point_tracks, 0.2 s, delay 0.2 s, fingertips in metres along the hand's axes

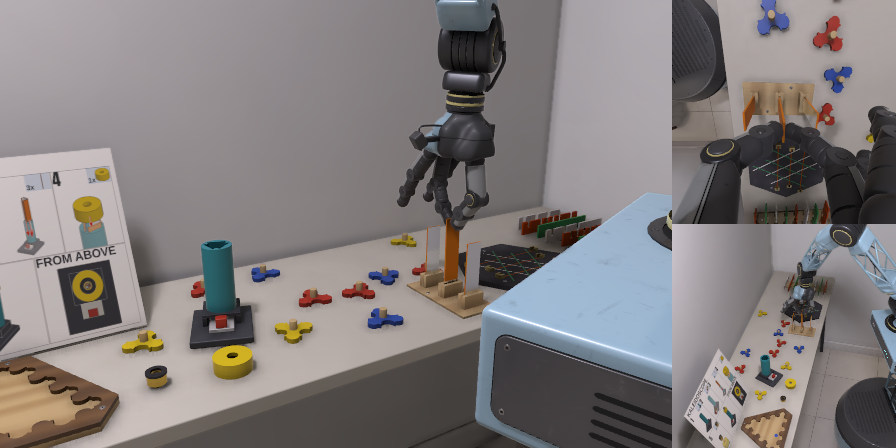R 200 -15 956, -2 94 35, -48 -32 82, 0, tips 0 -12 175, 30 106 171, 0 9 178, -30 108 170. Camera 424, -2 -96 -30
0: (459.6, 144.6, 0.914)
1: (456.3, 215.8, 0.948)
2: (448.8, 212.2, 0.964)
3 thumb: (0.000, -0.012, 0.175)
4 index: (0.030, 0.106, 0.171)
5 middle: (0.000, 0.009, 0.178)
6 ring: (-0.030, 0.108, 0.170)

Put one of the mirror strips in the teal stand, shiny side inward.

0: (460.0, 136.7, 0.910)
1: (456.9, 208.6, 0.944)
2: (449.1, 205.0, 0.961)
3 thumb: (0.000, -0.005, 0.172)
4 index: (0.030, 0.096, 0.176)
5 middle: (0.000, -0.003, 0.172)
6 ring: (-0.030, 0.101, 0.173)
